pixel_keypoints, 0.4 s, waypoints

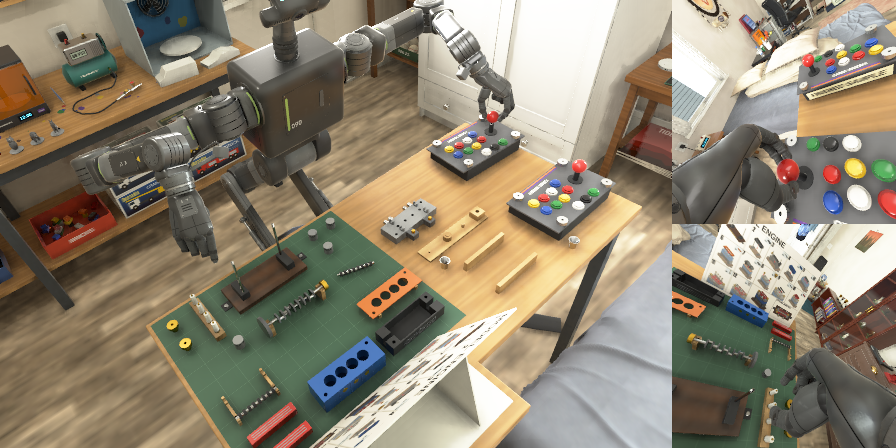R -263 55 1038, 10 71 70, 37 63 -68, 19, tips 14 23 124, 15 71 126, 6 43 74, -10 41 66, -22 39 60. L 460 -318 1433, 10 71 70, -93 -18 32, 28, tips 16 -25 124, 24 -68 125, 6 -68 125, -10 -43 56, -22 -41 51. Base. Camera 1735, -10 -70 -70

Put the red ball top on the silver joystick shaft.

R359476500374530498378545502t500501500i500499501m500500500r500500499l500501500 L660283502649337500660339504t501485496i499508498m500507497r500501500l501501501 B500500500
